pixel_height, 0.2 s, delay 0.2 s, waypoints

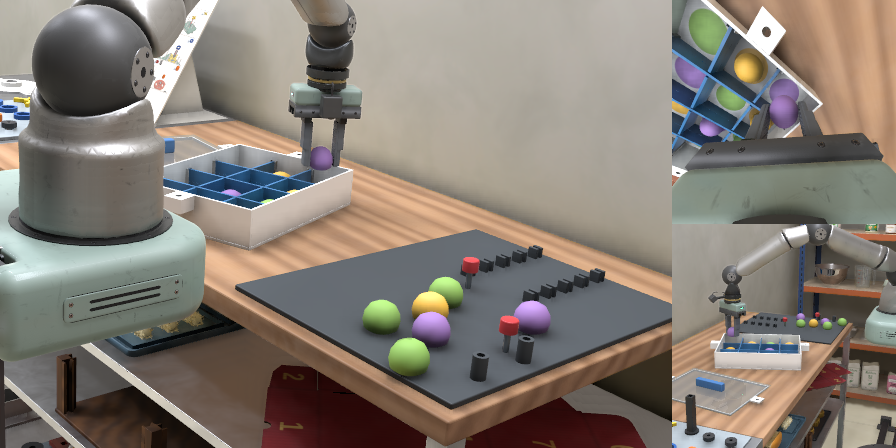R 10 419 1624, 0 100 0, 96 0 27, 39. Base. Camera 499, 3 31 95, 100 -8 0

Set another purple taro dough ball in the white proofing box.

R319169061499501500499 B500500500
